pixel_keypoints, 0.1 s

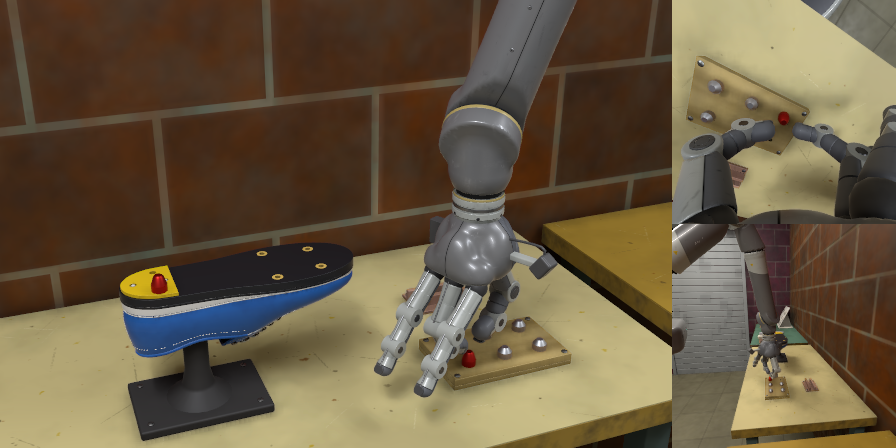R 166 148 1088, 1 91 41, -71 29 -64, 21, tips 0 -23 158, 30 124 157, 0 21 160, -30 124 157. Base. Camera 626, -1 -91 -41

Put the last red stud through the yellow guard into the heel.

R637549501t500500500i500500500m500500500r500500500 B500500500
